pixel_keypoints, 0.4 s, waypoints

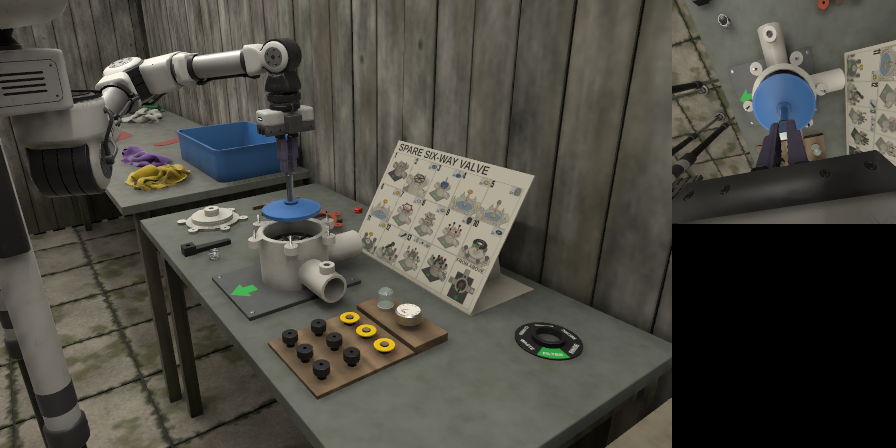R -101 -124 1084, 3 93 37, 84 -22 49, 10. Base. Camera 1310, -3 -93 -37

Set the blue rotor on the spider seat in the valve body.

R449350516449435518457433513 B500500500
